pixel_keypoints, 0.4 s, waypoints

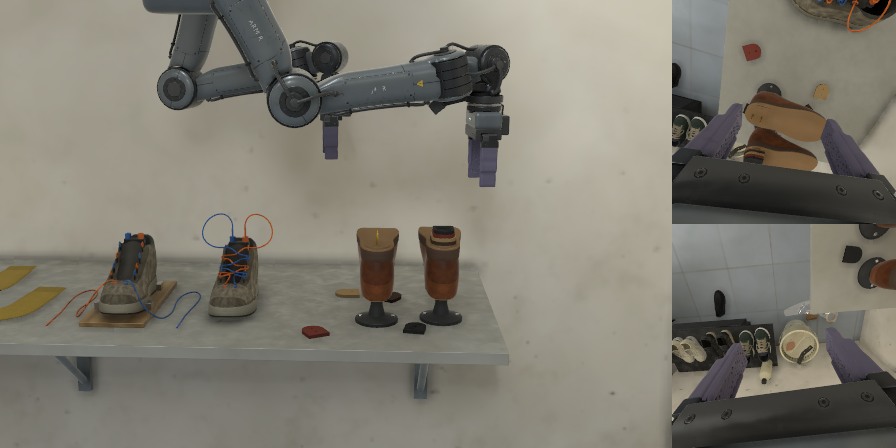R 275 -91 1666, 0 98 22, -5 -22 97, 94. L -13 -166 1995, 0 98 22, -5 -22 97, 94. Base. Camera 672, 0 -98 -22

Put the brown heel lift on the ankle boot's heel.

R645332501649434501636419501 L493310500492384500494395500 B560455516
